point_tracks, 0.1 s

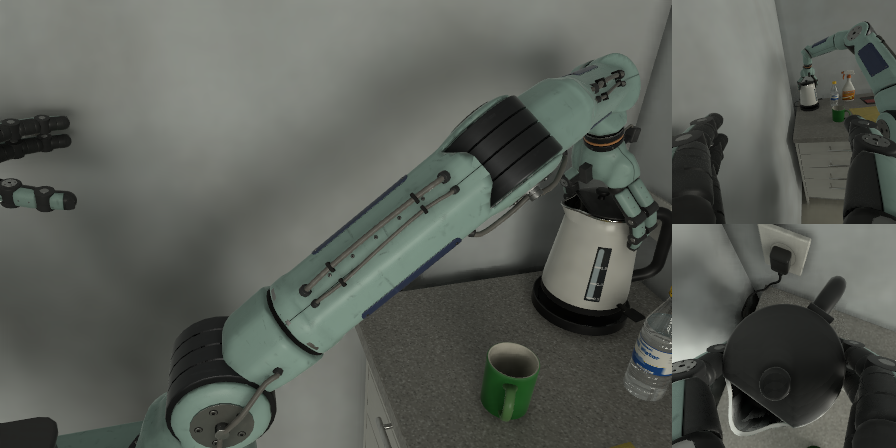R 490 -12 1009, 32 70 64, 50 45 -74, 113, tips 0 -69 177, 15 64 178, -15 69 179. L -384 -84 762, 90 -8 42, 38 59 -71, 152, tips 0 92 177, 15 -91 178, -15 -91 178. Camera 720, 0 -85 -52
0: (602.9, 166.5, 0.932)
1: (574.0, 201.2, 1.058)
2: (636.6, 233.6, 0.960)
3: (0.000, -0.069, 0.177)
4: (0.015, 0.064, 0.178)
5: (-0.015, 0.069, 0.179)
10: (-47.4, 165.7, 0.712)
11: (58.3, 197.0, 0.701)
12: (55.0, 132.4, 0.823)
13: (0.000, 0.092, 0.177)
14: (0.015, -0.091, 0.178)
15: (-0.015, -0.091, 0.178)

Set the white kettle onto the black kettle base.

0: (600.8, 171.1, 0.937)
1: (575.8, 206.7, 1.058)
2: (631.0, 235.6, 0.970)
3: (0.000, -0.036, 0.176)
4: (0.015, 0.037, 0.177)
5: (-0.015, 0.044, 0.179)
10: (-48.2, 165.9, 0.712)
11: (57.5, 197.1, 0.701)
12: (54.3, 132.5, 0.823)
